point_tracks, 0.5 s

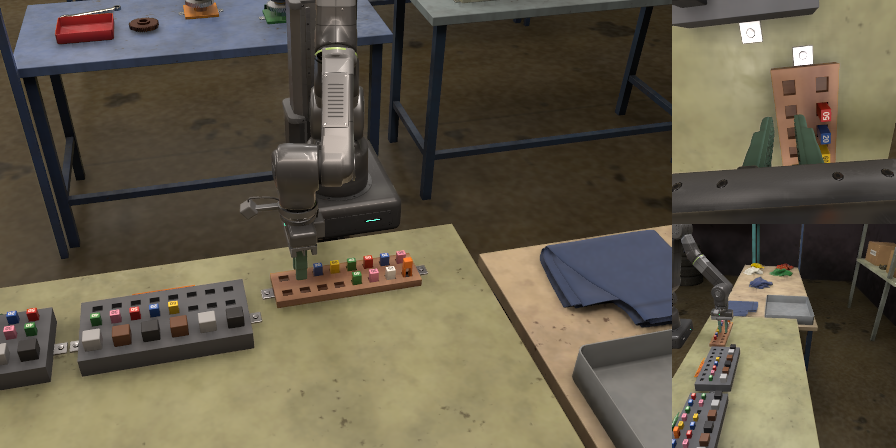R -67 82 1376, 0 80 60, -21 -59 78, 21. Base. Camera 971, 0 -80 -60
0: (297.2, 215.4, 1.304)
1: (300.9, 274.2, 1.361)
2: (297.0, 260.3, 1.392)
base: (0.000, 0.000, 0.000)

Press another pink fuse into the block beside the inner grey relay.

0: (361.4, 207.8, 1.337)
1: (362.9, 265.6, 1.393)
2: (357.7, 252.2, 1.425)
